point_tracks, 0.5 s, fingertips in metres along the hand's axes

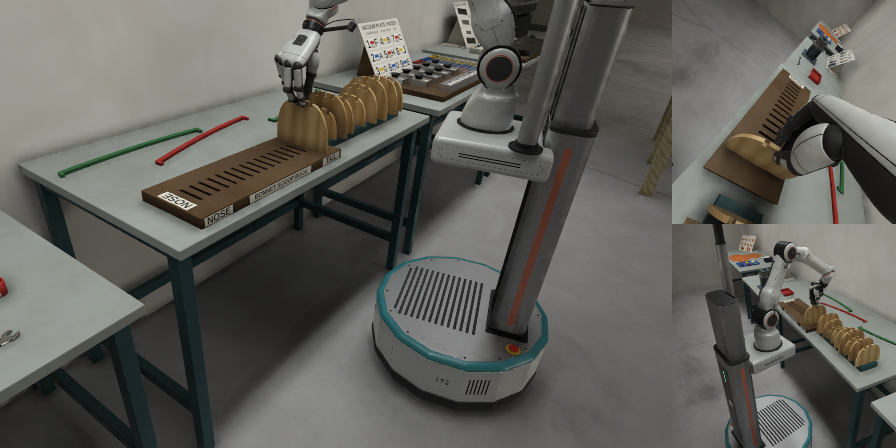R -103 -381 1401, -4 83 55, -56 44 -70, 2, tips 21 55 177, 33 78 178, 9 78 178, -14 61 79, -31 60 72. Base. Camera 1381, 6 -86 -51
0: (301.1, 57.3, 1.335)
1: (303.5, 97.0, 1.409)
2: (299.1, 98.8, 1.393)
3 thumb: (0.021, 0.055, 0.177)
4 index: (0.033, 0.078, 0.178)
5 middle: (0.009, 0.078, 0.178)
6 ring: (-0.014, 0.061, 0.079)
7 little: (-0.031, 0.060, 0.072)
base: (0.000, 0.000, 0.000)

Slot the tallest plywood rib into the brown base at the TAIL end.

0: (301.2, 57.2, 1.334)
1: (304.3, 96.7, 1.411)
2: (298.5, 99.1, 1.391)
3 thumb: (0.021, 0.050, 0.177)
4 index: (0.034, 0.081, 0.178)
5 middle: (0.009, 0.081, 0.178)
6 ring: (-0.013, 0.061, 0.079)
7 little: (-0.032, 0.060, 0.072)
